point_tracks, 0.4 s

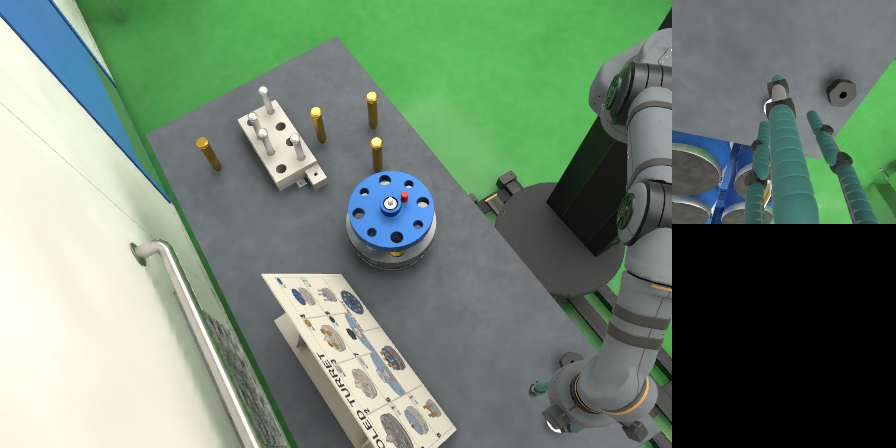R 420 342 946, 11 40 91, -8 -91 41, 64. Base. Camera 1122, -11 -42 -90
0: (574.3, 395.7, 0.837)
1: (559.7, 424.6, 0.928)
2: (548.3, 378.4, 0.963)
base: (0.000, 0.000, 0.000)

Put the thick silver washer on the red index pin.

0: (581.7, 415.5, 0.856)
1: (566.6, 442.6, 0.947)
2: (555.1, 396.6, 0.982)
